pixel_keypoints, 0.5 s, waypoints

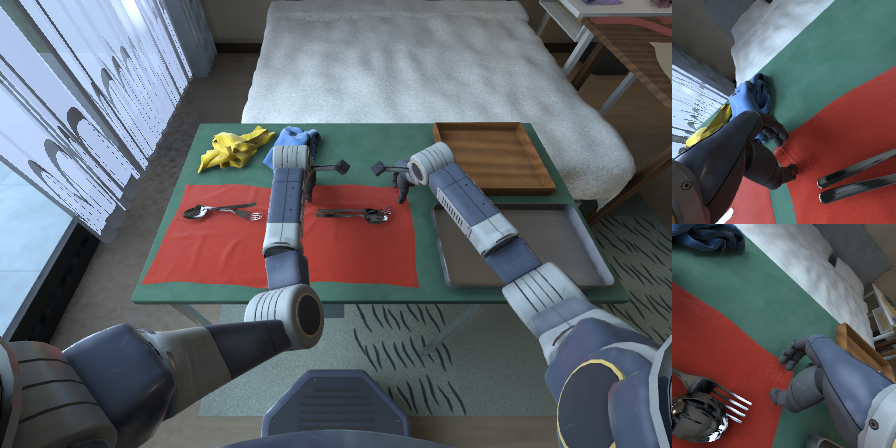R 175 -86 826, 0 60 80, 0 -80 60, 38, tips 15 22 125, 24 78 124, 6 74 124, -10 40 66, -22 39 59. L -72 -89 828, 0 60 80, 0 80 -60, 38, tips 15 -22 124, 23 -79 124, 6 -73 124, -10 -40 66, -22 -39 59. Base. Head 0 57. Camera 1452, 0 -56 -83

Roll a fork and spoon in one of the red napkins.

R570402506564463508561442502t500501500i500497502m500501502r500500500l500500500 L470401505472461507473441501t500500500i501508502m501502501r500500500l501499500 B500500500
